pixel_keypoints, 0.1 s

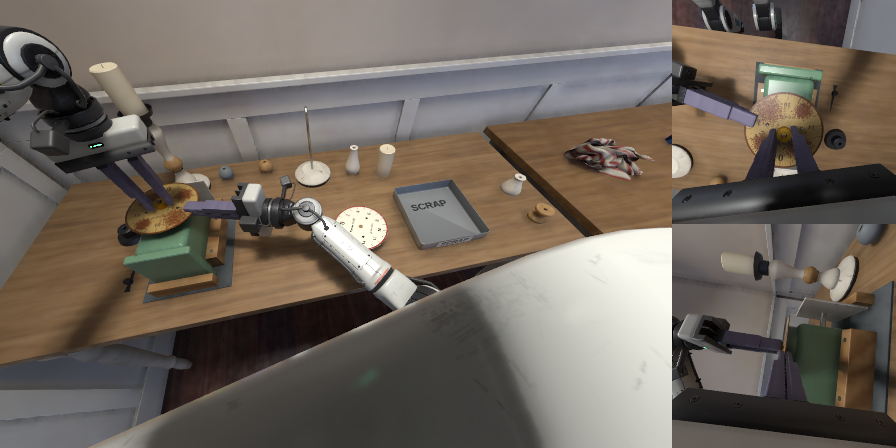R -317 -35 496, -100 -6 4, 0 59 81, 1. L -384 -50 483, 0 59 81, -89 37 -27, 25. Base. Head -22 54. Camera 534, 0 -59 -81

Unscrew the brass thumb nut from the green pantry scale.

R410480500356472506358479495 L278393503318468505327459500 B500500500
